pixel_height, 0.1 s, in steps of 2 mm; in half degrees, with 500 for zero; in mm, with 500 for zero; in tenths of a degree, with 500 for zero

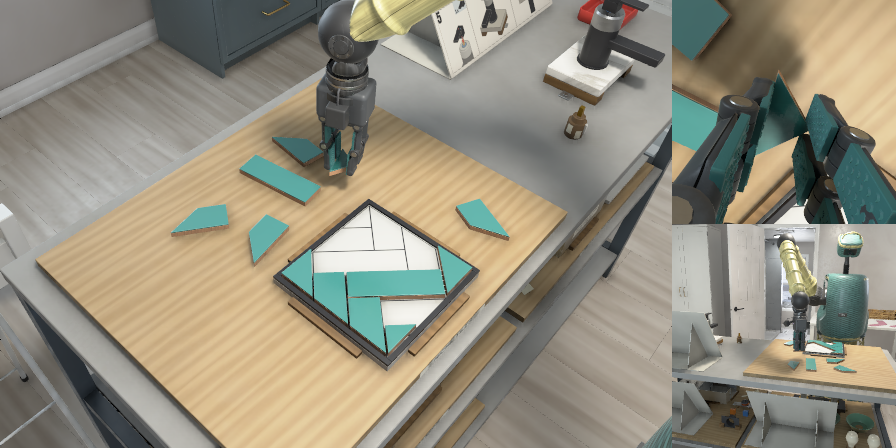R 25 732 811, -1 100 -1, 93 0 -36, 26. Base. Camera 1675, 1 74 67, 100 -2 0

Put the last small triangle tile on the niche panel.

R351171473500518498491 B500500500
